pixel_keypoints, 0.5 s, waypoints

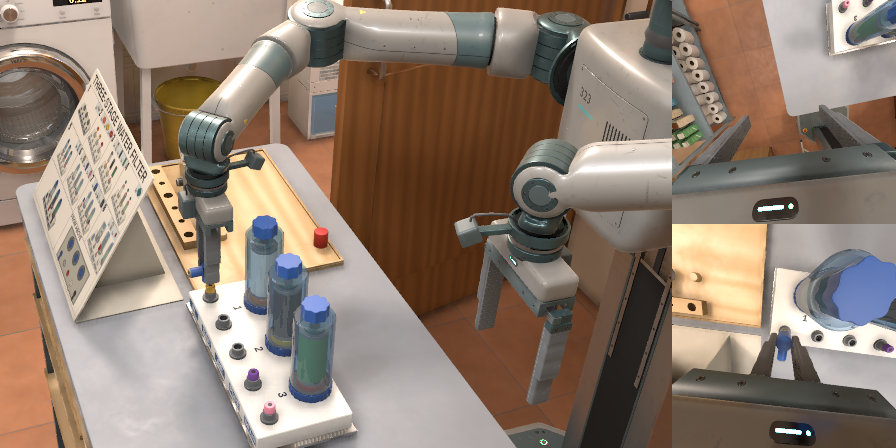R -215 77 1641, -6 82 57, 38 55 -74, 27. L 217 163 1206, -6 82 57, -34 -55 76, 128. Base. Camera 1110, 6 -82 -57

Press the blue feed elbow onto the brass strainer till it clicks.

R372482501371564495375574507 L689579500646637500702754500 B500500500
